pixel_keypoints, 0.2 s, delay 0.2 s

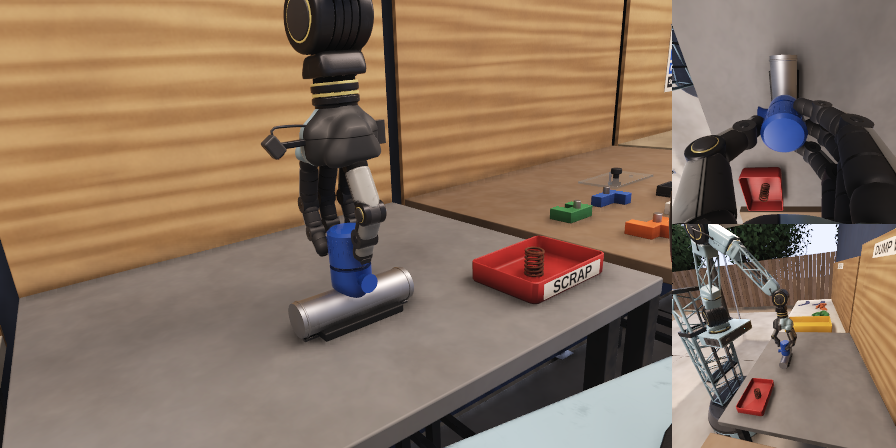R 17 20 635, 10 96 28, -44 -21 87, 50, tips 0 -37 175, 30 20 177, 0 36 177, -30 19 177. Camera 329, -9 -95 -30

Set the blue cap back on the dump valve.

R502388501506531509517512492t500529490i500486495m500479495r500493498
